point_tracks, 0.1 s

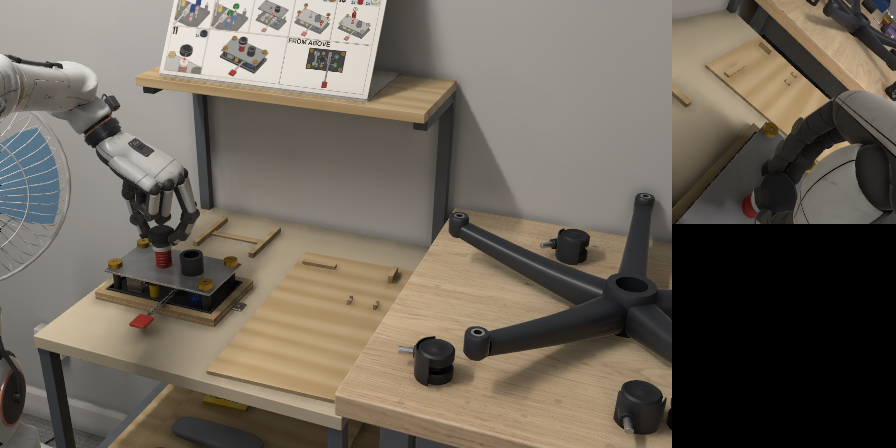R -316 12 1473, -1 90 43, 98 10 -19, 39, tips 24 34 177, 34 95 178, 9 95 177, -15 61 80, -31 60 72. Base. Camera 785, 1 -90 -44
0: (154.7, 167.7, 1.421)
1: (145.3, 227.8, 1.479)
2: (176.0, 231.1, 1.467)
3: (0.024, 0.034, 0.177)
4: (0.034, 0.095, 0.178)
5: (0.009, 0.095, 0.177)
6: (-0.015, 0.061, 0.080)
7: (-0.031, 0.060, 0.072)
base: (0.000, 0.000, 0.000)

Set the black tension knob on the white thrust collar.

0: (155.4, 169.4, 1.422)
1: (146.2, 228.9, 1.482)
2: (175.8, 233.8, 1.464)
3: (0.024, 0.035, 0.177)
4: (0.034, 0.096, 0.178)
5: (0.009, 0.097, 0.177)
6: (-0.014, 0.060, 0.079)
